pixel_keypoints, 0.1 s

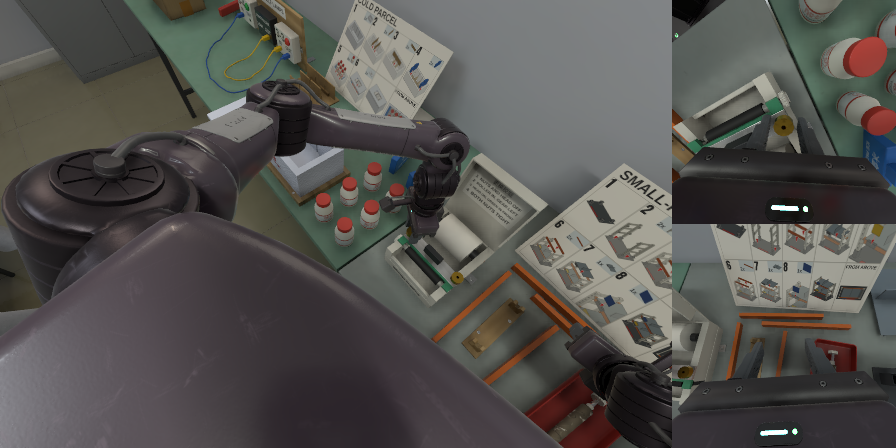R 456 211 533, 47 -2 89, 70 62 -35, 59. L 191 19 764, 0 49 87, -6 -87 49, 38. Base. Camera 767, 0 -49 -87

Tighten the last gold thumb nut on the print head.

R782725500 L586472498567497496582523502 B500500500
